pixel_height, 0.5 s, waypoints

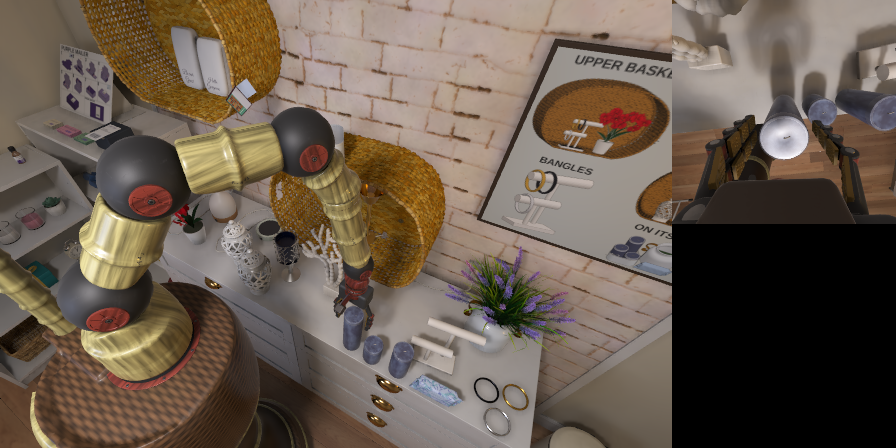R 61 940 519, 0 100 0, 82 0 -57, 88. Base. Camera 1113, 0 70 71, 100 0 0

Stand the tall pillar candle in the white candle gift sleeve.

R352317173500500500469 B500500500
